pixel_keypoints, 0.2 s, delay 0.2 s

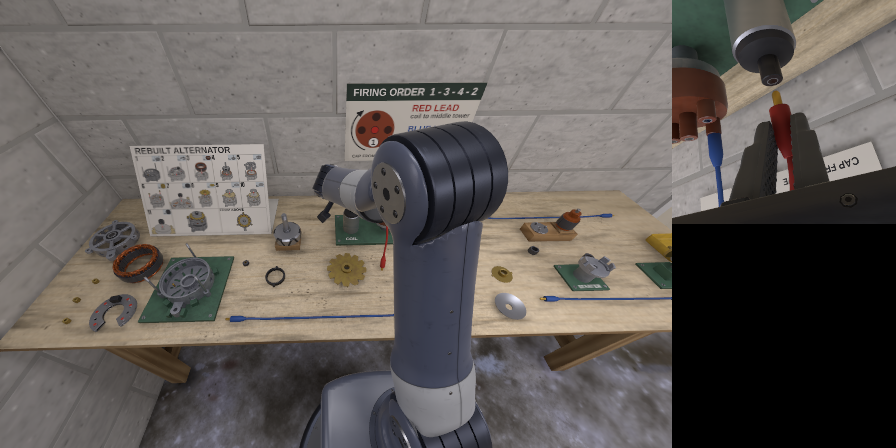R 48 -87 771, 26 1 97, -92 -29 25, 13. Base. Head -2 46. Camera 663, 0 -69 -72

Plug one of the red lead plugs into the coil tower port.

R506457526518465524512462520 B500500500
